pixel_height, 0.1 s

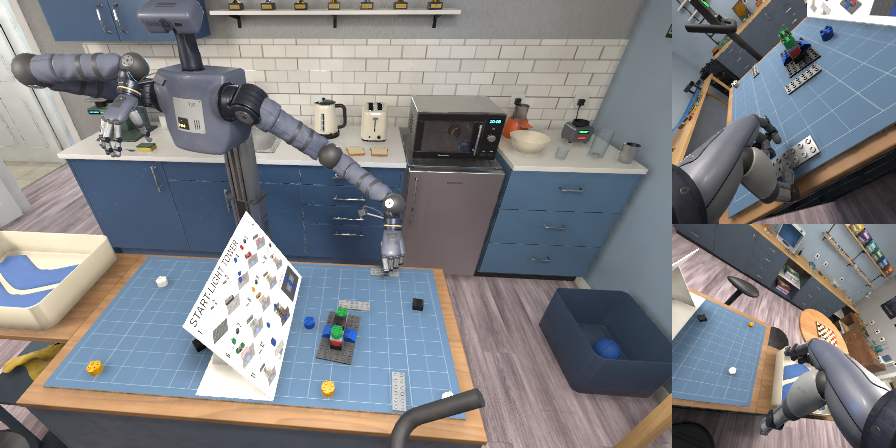R -598 372 938, 0 100 0, -36 0 -93, 96, tips 15 -12 123, 21 106 124, 4 106 125, -13 107 122, -28 104 102. L 164 788 856, 0 100 0, 8 0 100, 26, tips 16 -19 107, 16 -75 107, 7 -44 74, -10 -40 66, -21 -39 60. Base. Camera 819, 0 57 82, 100 1 0

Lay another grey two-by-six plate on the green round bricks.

R132144447t500500500 L384272010500500500496t500497499i500503501m500500500r500500500l501500500 B500500500
